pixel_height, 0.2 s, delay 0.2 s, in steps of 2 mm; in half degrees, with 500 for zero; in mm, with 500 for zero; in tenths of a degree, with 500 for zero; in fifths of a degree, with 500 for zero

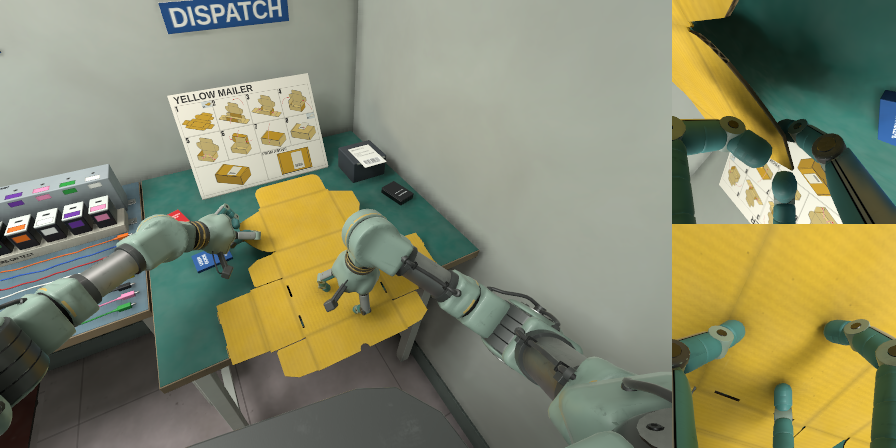R 27 606 419, -12 96 24, -43 -27 86, 74, tips 0 -45 147, 39 23 146, -39 21 146. L -220 573 567, 42 61 67, -50 77 -40, 10, tips 0 0 147, 17 -9 108, -17 -9 108. Base. Head -18 44. Camera 1431, 0 69 72, 100 0 0

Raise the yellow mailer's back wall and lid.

R347284419502500501497t500504500i500499500m500499501 L248230429500500500501t500500500i500500500m500500500 B500500500
